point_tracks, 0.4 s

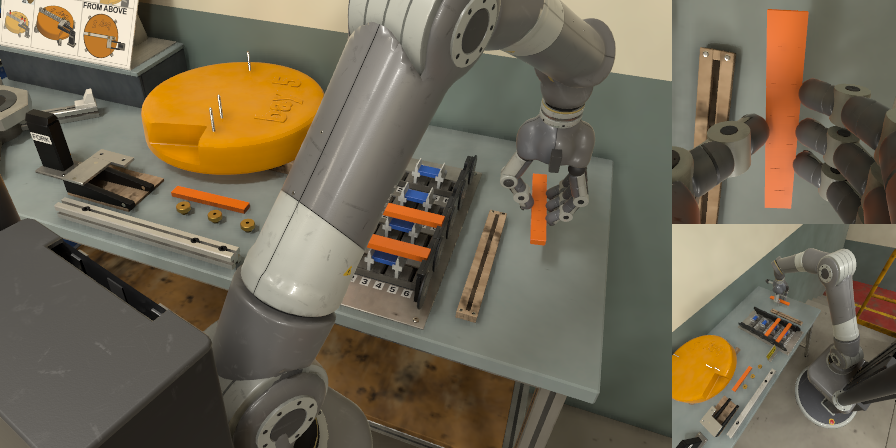R 351 -41 973, 10 68 72, 96 11 -24, 19, tips 0 -23 175, 30 19 178, 0 19 178, -30 19 178. Base. Camera 672, 0 -78 -63
0: (552.6, 144.5, 0.887)
1: (528.5, 198.1, 0.978)
2: (552.2, 200.5, 0.969)
3: (0.000, -0.023, 0.175)
4: (0.030, 0.019, 0.178)
5: (0.000, 0.019, 0.178)
6: (-0.030, 0.019, 0.178)
base: (0.000, 0.000, 0.000)

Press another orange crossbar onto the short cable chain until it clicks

0: (482.3, 131.4, 0.887)
1: (477.8, 178.5, 0.987)
2: (489.9, 172.4, 0.987)
3: (0.000, -0.010, 0.171)
4: (0.030, 0.012, 0.176)
5: (0.000, 0.012, 0.176)
6: (-0.030, 0.012, 0.176)
